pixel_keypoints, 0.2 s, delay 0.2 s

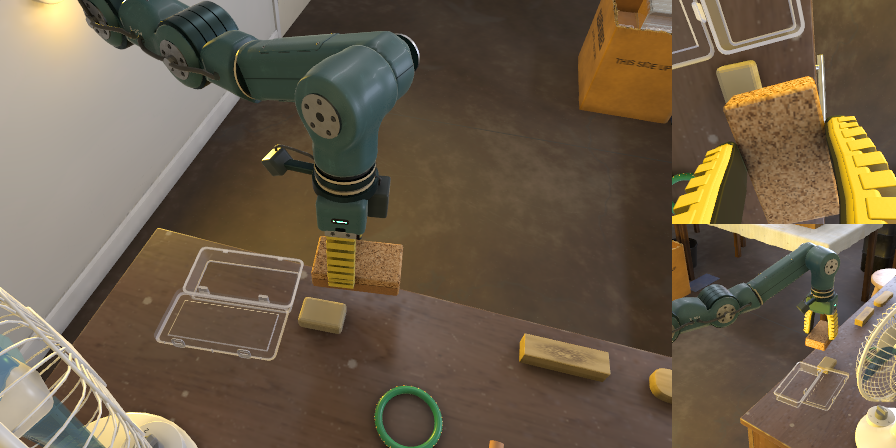R 13 41 599, 3 66 75, 16 -75 65, 58. Base. Camera 1421, -2 -65 -76

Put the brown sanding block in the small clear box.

R441425532445558534459494524 B500500500
